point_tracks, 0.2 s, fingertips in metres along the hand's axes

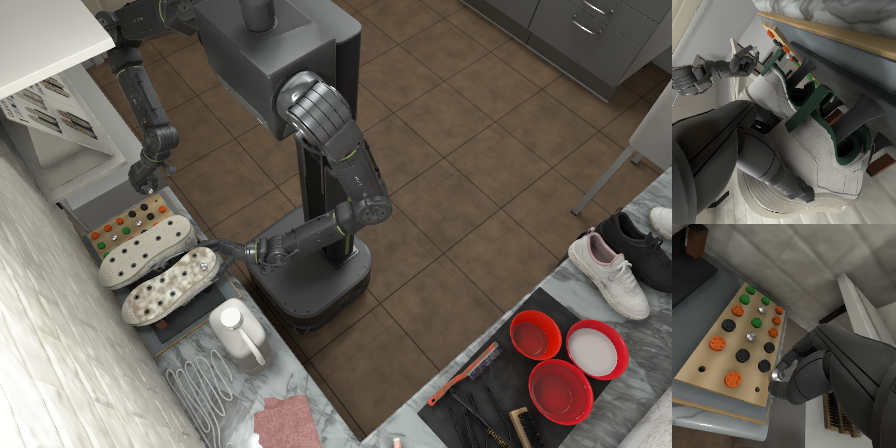R -554 -100 1404, -1 49 87, -91 36 -21, 6, tips 12 25 104, 14 51 106, 5 36 55, -8 34 50, -18 34 45. L -349 110 1252, -75 53 -38, 65 66 -37, 66, tips 13 7 104, 18 -69 106, 3 -73 106, -10 -75 102, -23 -72 92. Base. Camera 1271, 0 -49 -87
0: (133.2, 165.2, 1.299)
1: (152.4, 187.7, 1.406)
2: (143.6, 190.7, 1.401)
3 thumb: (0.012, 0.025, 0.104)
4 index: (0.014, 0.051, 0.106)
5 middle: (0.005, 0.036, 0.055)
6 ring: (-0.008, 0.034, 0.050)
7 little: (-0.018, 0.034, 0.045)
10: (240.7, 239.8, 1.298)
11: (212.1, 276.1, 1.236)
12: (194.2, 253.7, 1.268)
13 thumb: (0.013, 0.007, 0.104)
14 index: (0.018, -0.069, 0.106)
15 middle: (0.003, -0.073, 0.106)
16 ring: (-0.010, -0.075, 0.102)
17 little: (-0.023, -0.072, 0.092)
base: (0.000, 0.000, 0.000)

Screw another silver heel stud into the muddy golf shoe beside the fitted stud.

0: (129.2, 159.7, 1.249)
1: (148.5, 183.5, 1.357)
2: (141.9, 186.6, 1.352)
3 thumb: (0.014, 0.037, 0.101)
4 index: (0.015, 0.039, 0.101)
5 middle: (0.005, 0.037, 0.053)
6 ring: (-0.008, 0.034, 0.048)
7 little: (-0.018, 0.035, 0.043)
10: (240.6, 239.9, 1.298)
11: (210.3, 274.1, 1.239)
12: (195.6, 255.5, 1.265)
13 thumb: (0.011, -0.026, 0.106)
14 index: (0.018, -0.053, 0.104)
15 middle: (0.003, -0.059, 0.103)
16 ring: (-0.010, -0.070, 0.102)
17 little: (-0.023, -0.070, 0.093)
